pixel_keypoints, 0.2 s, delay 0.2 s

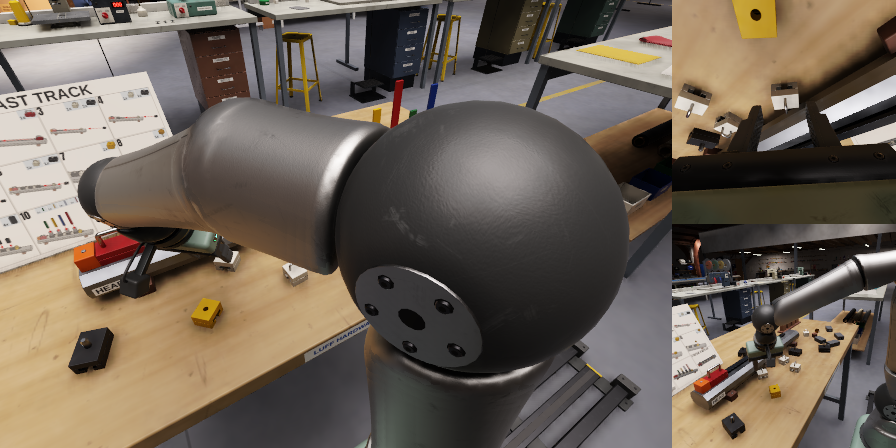R -214 50 562, 8 37 92, -99 -11 13, 47. Base. Head -30 41. Camera 1329, 0 -76 -66

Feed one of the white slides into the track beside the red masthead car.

R357523594404557578370552575
